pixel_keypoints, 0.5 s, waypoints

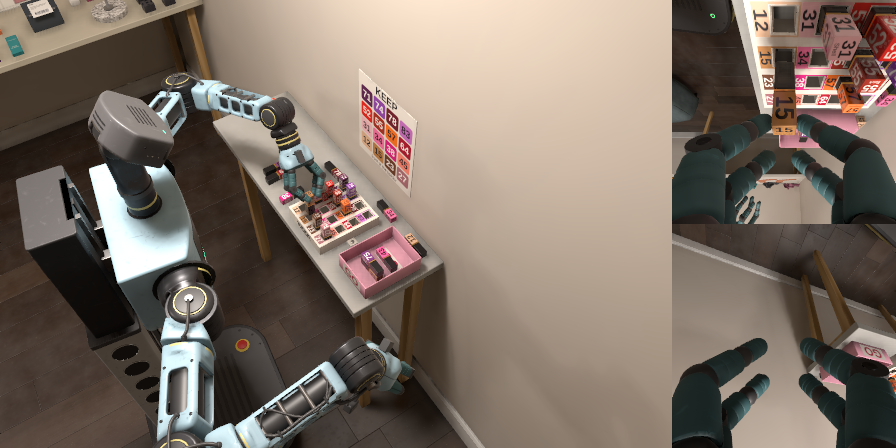R 102 279 1106, 32 25 91, -80 -45 40, 27, tips 19 -22 131, 19 21 131, -19 21 131, -19 -21 131. L -66 -76 1463, 35 89 30, 85 -44 30, 17, tips 19 17 131, 19 -17 131, -19 -15 131, -19 15 131. Base. Camera 1228, -4 -62 -78

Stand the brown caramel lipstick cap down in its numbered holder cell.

R535710500562723499540701501t500500500i500500500m500500500r500500500 L456396507478457505470462508t500499500i500503499m500500499r500500499 B500500500
